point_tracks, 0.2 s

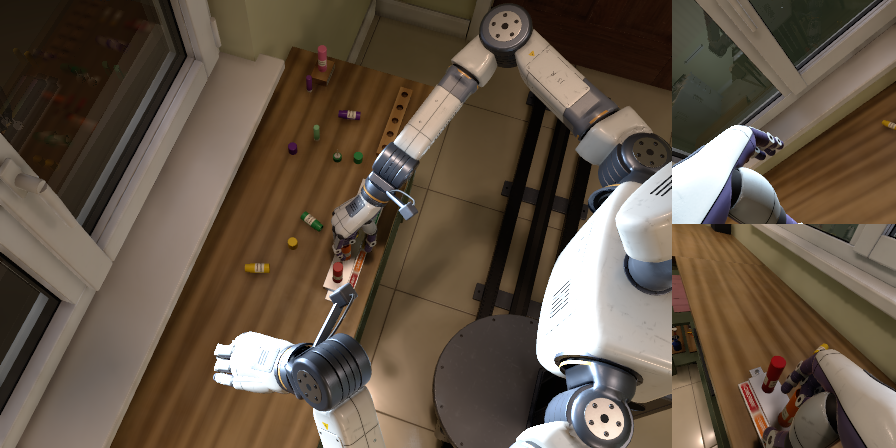R 41 58 1408, 8 67 74, -93 31 -18, 27, tips 15 18 124, 15 76 125, 6 44 72, -10 40 66, -21 39 60. L -100 206 970, -1 40 92, 94 30 -13, 96, tips 15 12 123, 21 -106 124, 4 -106 125, -13 -107 122, -28 -104 102. Base. Camera 2144, 1 -40 -92
0: (350.5, 211.8, 1.320)
1: (364.2, 247.0, 1.412)
2: (343.8, 254.0, 1.404)
3: (0.015, 0.018, 0.124)
4: (0.015, 0.076, 0.125)
5: (0.006, 0.044, 0.072)
6: (-0.010, 0.040, 0.066)
7: (-0.021, 0.039, 0.060)
10: (258.7, 344.4, 0.860)
11: (303.9, 376.8, 0.963)
12: (230.2, 350.6, 0.977)
13: (0.015, 0.012, 0.123)
14: (0.021, -0.106, 0.124)
15: (0.004, -0.106, 0.125)
16: (-0.013, -0.107, 0.122)
17: (-0.028, -0.104, 0.102)
base: (0.000, 0.000, 0.000)

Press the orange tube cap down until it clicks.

0: (350.6, 212.1, 1.322)
1: (366.3, 247.0, 1.414)
2: (346.1, 254.2, 1.407)
4: (0.016, 0.076, 0.125)
5: (0.006, 0.044, 0.076)
6: (-0.010, 0.040, 0.065)
7: (-0.021, 0.039, 0.059)
10: (256.7, 343.4, 0.862)
11: (302.2, 375.9, 0.964)
12: (228.6, 349.8, 0.979)
